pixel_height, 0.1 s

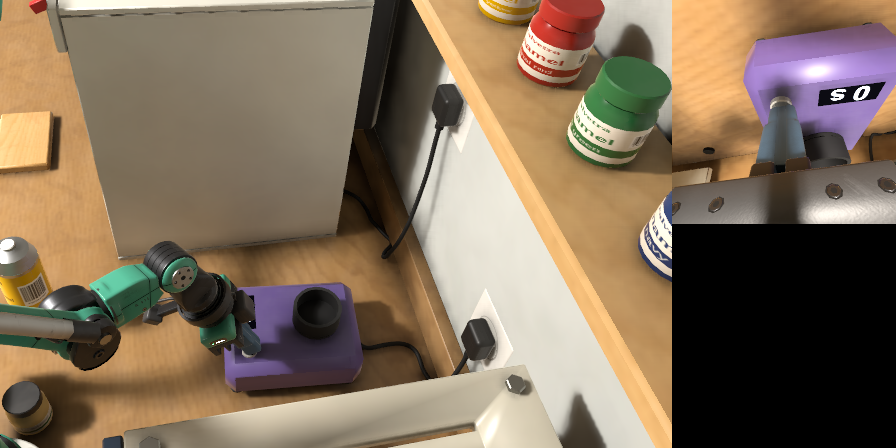R -32 681 395, 42 90 8, -20 0 98, 0. Camera 764, 8 75 65, 99 -10 0

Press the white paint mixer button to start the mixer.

R249342082
